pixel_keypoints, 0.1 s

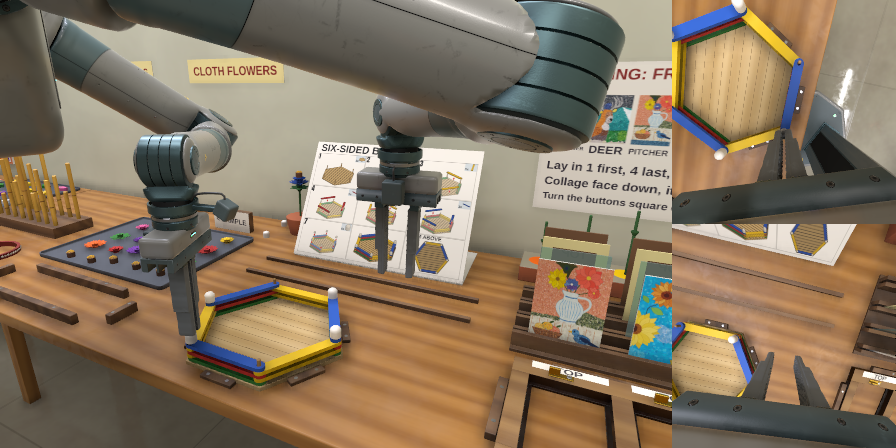R 103 74 760, 1 95 33, 92 11 -36, 36. L -229 157 696, 1 95 32, -13 32 -94, 6. Base. Camera 440, -1 -95 -32

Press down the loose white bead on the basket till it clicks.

R561462500 L345557508350669504359653510 B500500500
